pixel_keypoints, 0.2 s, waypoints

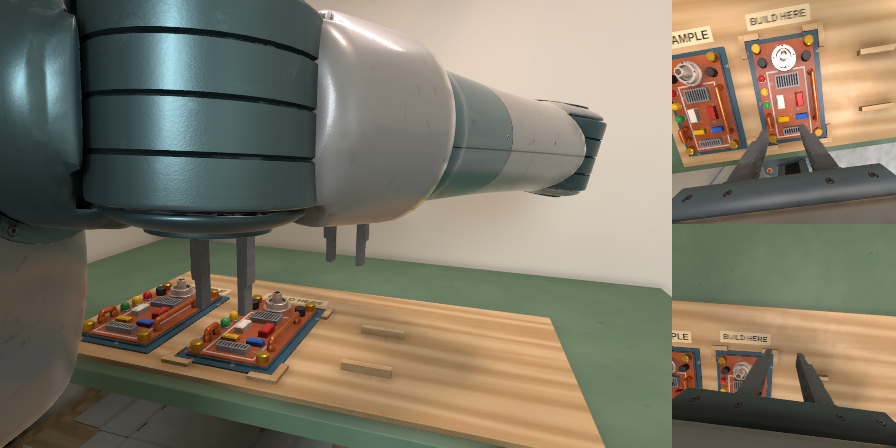R 17 59 797, -3 98 20, 93 10 -35, 45. L -162 113 638, -2 98 21, 95 8 -29, 57. Base. Camera 328, 3 -98 -20

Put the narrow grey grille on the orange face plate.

R511449501492543501525550500 L365478567392597565346587564 B500500500
